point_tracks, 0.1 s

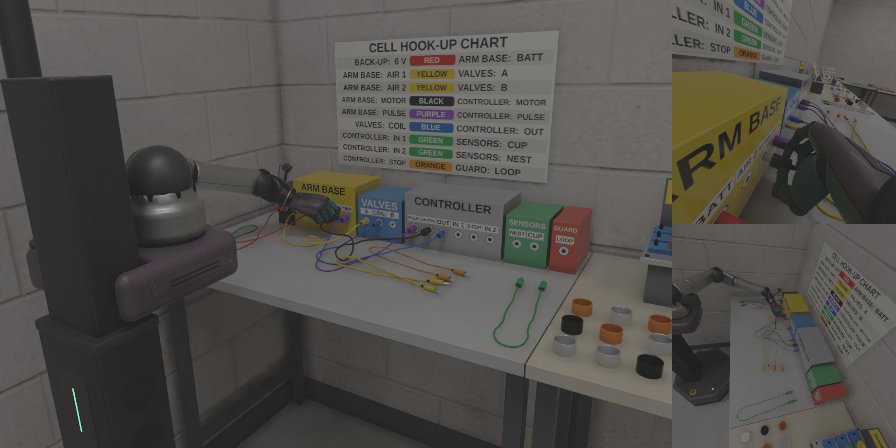R -15 -6 1599, 50 68 53, 81 -17 -56, 6, tips 18 32 106, 19 61 109, 6 46 62, -11 44 55, -22 42 51. Base. Camera 509, -4 -96 -29
0: (308.3, 191.9, 1.536)
1: (326.4, 221.7, 1.606)
2: (333.5, 220.2, 1.592)
3: (0.018, 0.032, 0.106)
4: (0.019, 0.061, 0.109)
5: (0.006, 0.046, 0.062)
6: (-0.011, 0.044, 0.055)
7: (-0.022, 0.042, 0.051)
base: (0.000, 0.000, 0.000)

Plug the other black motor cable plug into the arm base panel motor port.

0: (309.2, 191.5, 1.539)
1: (328.0, 221.0, 1.609)
2: (333.4, 219.8, 1.597)
3: (0.020, 0.043, 0.101)
4: (0.020, 0.049, 0.102)
